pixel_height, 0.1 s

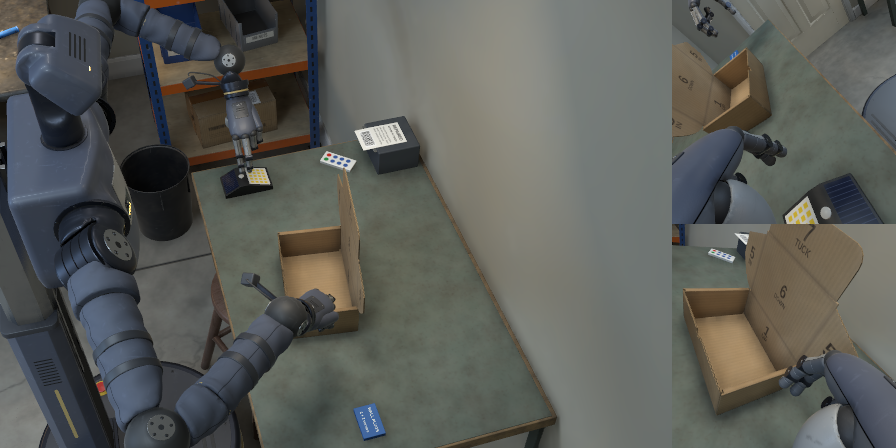R -67 1384 1009, -19 97 17, 65 -1 76, 78, tips 15 0 125, 23 93 125, 7 93 126, -10 40 66, -21 39 60. L -232 1433 1549, 1 100 -1, -29 1 96, 96, tips 15 9 124, 24 -102 125, 6 -102 125, -10 -41 66, -22 -39 60. Base. Camera 1543, 0 74 68, 100 0 0

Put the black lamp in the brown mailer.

R302323159500500500499t500500500i500500500m500501499r500500500l500500499 L241159089500500500499t500499500i500501500m500501500r500500500l500500500 B500500500
